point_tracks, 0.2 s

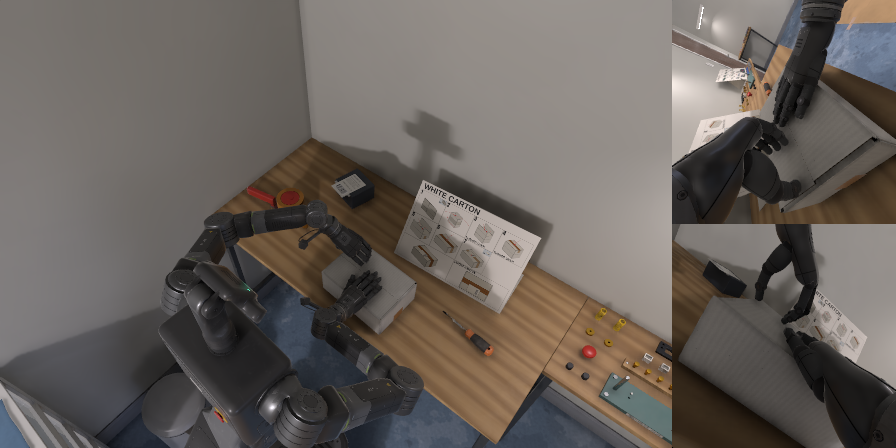R 70 254 1618, 32 27 91, 55 -83 6, 30, tips 55 105 73, 27 144 96, 4 154 101, -18 146 97, -40 124 84. L 63 107 1638, 30 37 88, -71 -53 47, 55, tips 15 -12 124, 22 -81 125, 4 -81 125, -13 -82 122, -28 -84 109. Base. Camera 2273, -3 -62 -78
0: (345.4, 293.9, 1.509)
1: (352.0, 305.2, 1.617)
2: (360.1, 292.7, 1.619)
3: (0.055, 0.105, 0.073)
4: (0.027, 0.144, 0.096)
5: (0.004, 0.154, 0.101)
6: (-0.018, 0.146, 0.097)
7: (-0.040, 0.124, 0.084)
10: (343.3, 243.0, 1.533)
11: (345.6, 248.6, 1.656)
12: (361.5, 261.0, 1.621)
13: (0.015, -0.012, 0.124)
14: (0.022, -0.081, 0.125)
15: (0.004, -0.081, 0.125)
16: (-0.013, -0.082, 0.122)
17: (-0.028, -0.084, 0.109)
base: (0.000, 0.000, 0.000)

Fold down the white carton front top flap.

0: (346.3, 294.6, 1.515)
1: (352.3, 306.6, 1.621)
2: (360.3, 294.6, 1.625)
3: (0.056, 0.104, 0.074)
4: (0.027, 0.142, 0.100)
5: (0.004, 0.152, 0.103)
6: (-0.018, 0.146, 0.094)
7: (-0.040, 0.123, 0.085)
10: (343.5, 243.4, 1.535)
11: (345.5, 248.9, 1.658)
12: (361.4, 261.5, 1.624)
13: (0.015, -0.011, 0.124)
14: (0.022, -0.082, 0.126)
